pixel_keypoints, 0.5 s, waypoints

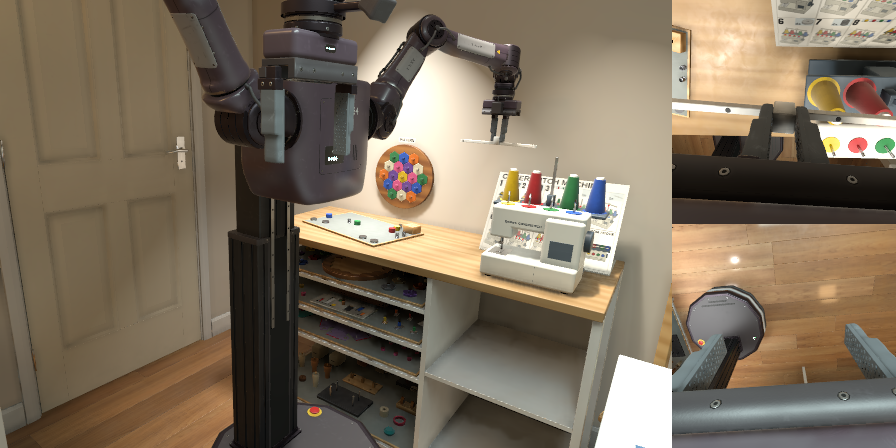R -29 -88 530, -3 97 25, -59 19 -78, 110. L 536 -285 1524, -4 97 26, 76 19 -62, 19. Base. Camera 1251, 3 -97 -25

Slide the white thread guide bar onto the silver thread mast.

R476219500507381500435391500 L720312398719374402709373398 B500500500
